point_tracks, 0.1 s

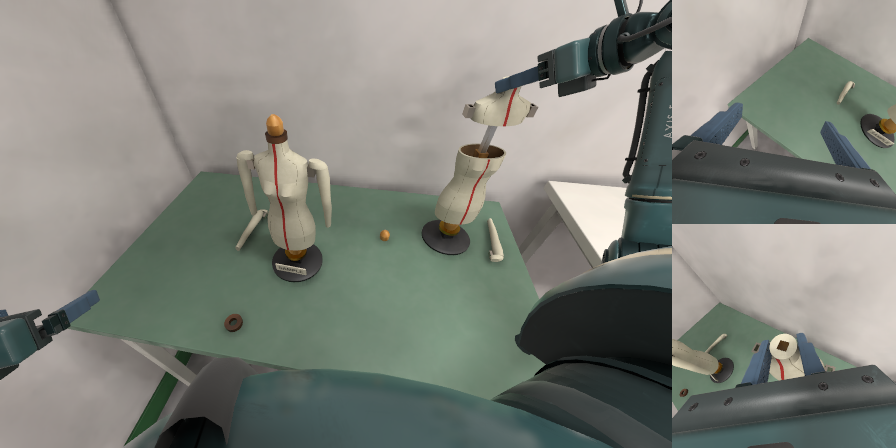R 319 -257 482, -43 -13 89, 86 -37 36, 36. L -441 129 399, -22 -16 96, 96 -20 18, 110. Base. Head -21 45. Camera 1300, 0 -71 -71
0: (596.7, 52.5, 0.374)
1: (500.4, 84.9, 0.471)
2: (519.2, 79.5, 0.492)
10: (-50.7, 360.5, 0.284)
11: (92.3, 297.2, 0.411)
12: (-8.0, 319.6, 0.387)
base: (0.000, 0.000, 0.000)
head: (-0.366, 0.784)

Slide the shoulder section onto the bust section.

0: (593.3, 58.2, 0.379)
1: (501.0, 88.4, 0.479)
2: (515.2, 84.2, 0.494)
10: (-50.8, 360.6, 0.284)
11: (92.3, 297.3, 0.411)
12: (-8.1, 319.6, 0.387)
